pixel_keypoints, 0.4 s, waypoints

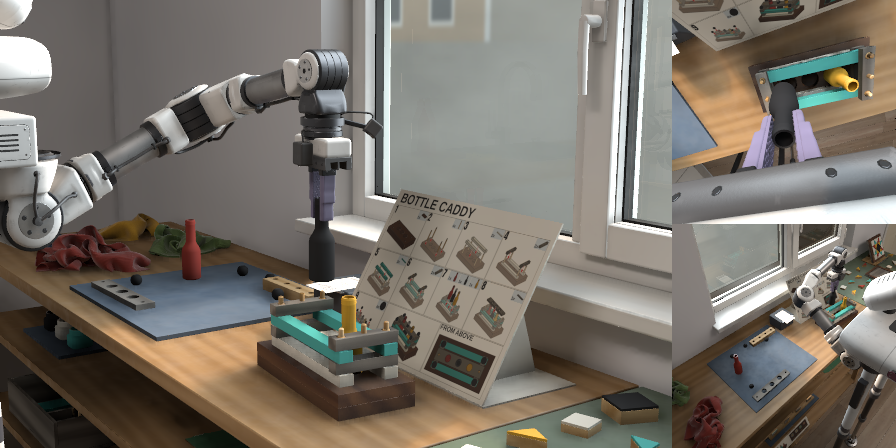R -22 -20 1600, -1 98 18, 46 17 -87, 22. Base. Camera 538, 0 -98 -18

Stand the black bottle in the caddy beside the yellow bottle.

R494386463491499457497502468 B500500500
